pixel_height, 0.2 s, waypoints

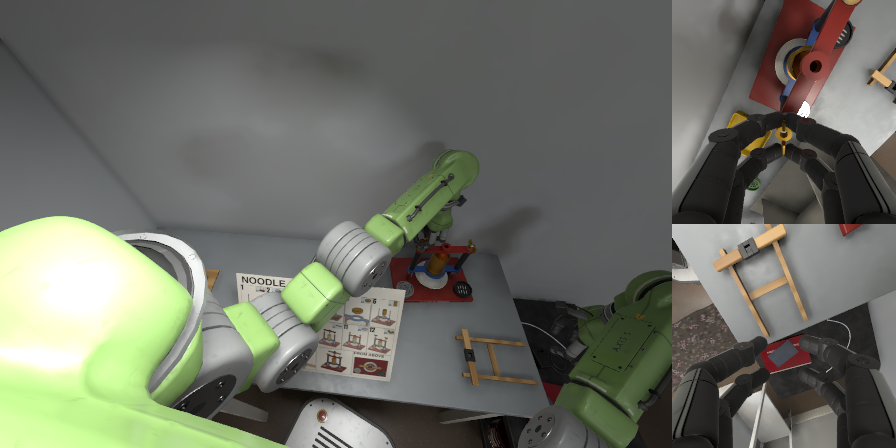R 541 657 176, 0 100 0, 48 0 88, 31, tips 18 -24 147, 18 23 147, -18 23 147, -18 -23 146. L 251 603 443, 0 100 0, 40 0 -92, 0, tips 18 7 146, 18 -7 146, -18 -7 146, -18 7 146. Base. Head 28 50. Camera 847, 0 77 64, 100 0 0

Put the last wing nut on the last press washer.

R564343189500500500501t500500500i500501500m500500500r500500500 L423239242500500500501t500483491i500526485m500525486r500477487 B500500500 E499500
